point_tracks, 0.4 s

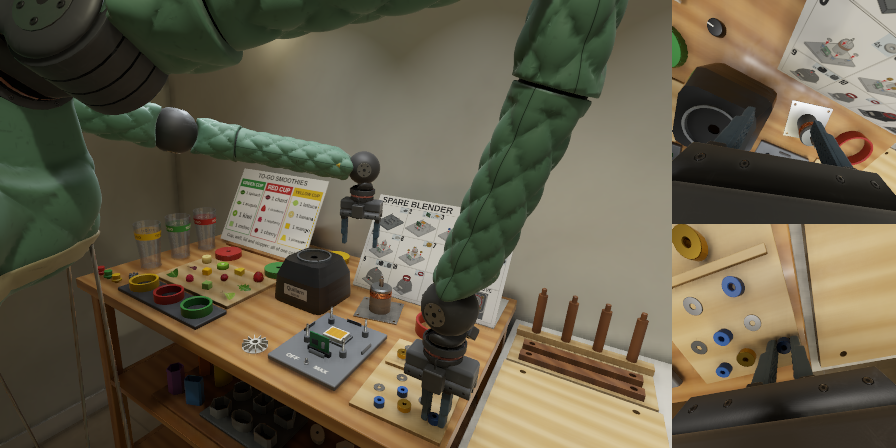R 170 330 673, -4 96 28, 83 19 -52, 19. L 67 48 1108, -3 96 29, 94 13 -30, 78. Base. Camera 524, 3 -96 -28
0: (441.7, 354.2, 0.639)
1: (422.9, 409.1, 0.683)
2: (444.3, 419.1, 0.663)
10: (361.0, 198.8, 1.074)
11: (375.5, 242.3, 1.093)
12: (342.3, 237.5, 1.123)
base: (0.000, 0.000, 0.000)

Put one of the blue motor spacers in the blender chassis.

0: (438.3, 336.7, 0.641)
1: (421.4, 393.4, 0.683)
2: (439.2, 401.3, 0.667)
10: (361.0, 198.8, 1.074)
11: (375.5, 242.3, 1.093)
12: (342.4, 237.5, 1.123)
